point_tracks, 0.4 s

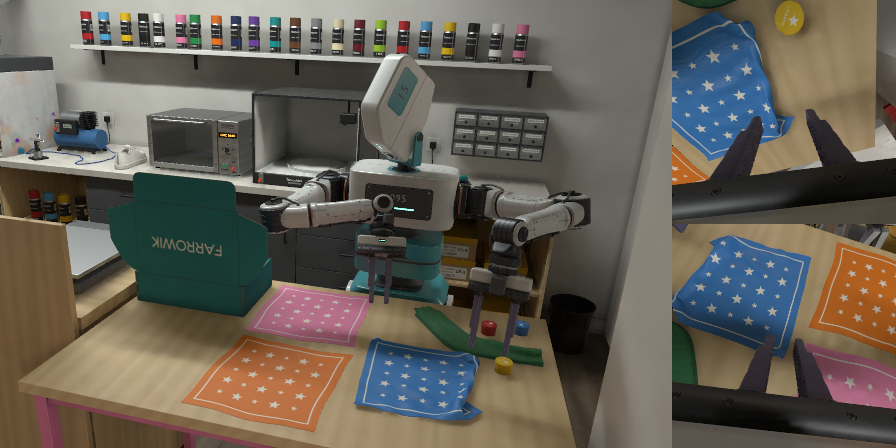R 112 195 1417, -7 94 -33, -100 -6 4, 28. L 340 272 1208, -17 98 5, 90 17 -40, 62. Base. Camera 747, 4 -95 -32
0: (379.9, 253.4, 1.457)
1: (387.1, 298.0, 1.416)
2: (368.9, 296.8, 1.418)
10: (497.4, 292.2, 1.202)
11: (506.4, 349.8, 1.191)
12: (469.1, 340.0, 1.225)
base: (0.000, 0.000, 0.000)

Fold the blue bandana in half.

0: (379.9, 253.3, 1.457)
1: (387.1, 297.9, 1.416)
2: (368.9, 296.7, 1.418)
10: (500.9, 302.4, 1.141)
11: (513.7, 363.1, 1.132)
12: (470.6, 352.6, 1.165)
